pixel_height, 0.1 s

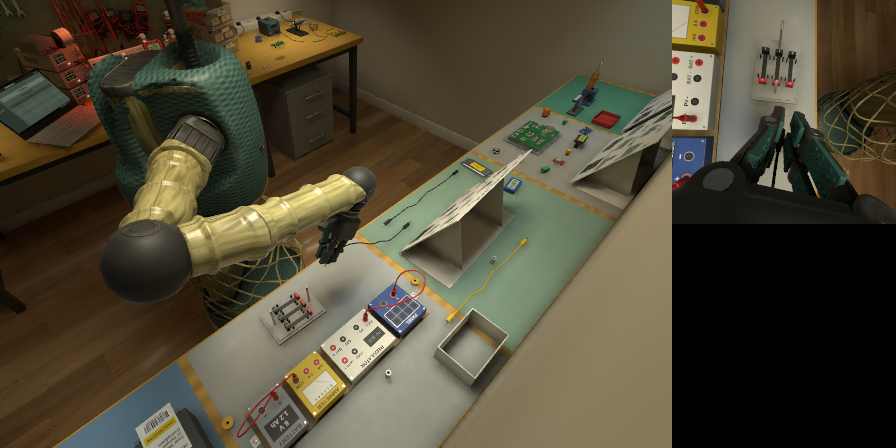R -50 742 582, -36 91 -19, -47 0 88, 11. Base. Camera 893, -3 73 68, 100 3 0

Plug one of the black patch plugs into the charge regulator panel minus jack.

R322257164498516490489 B500500500
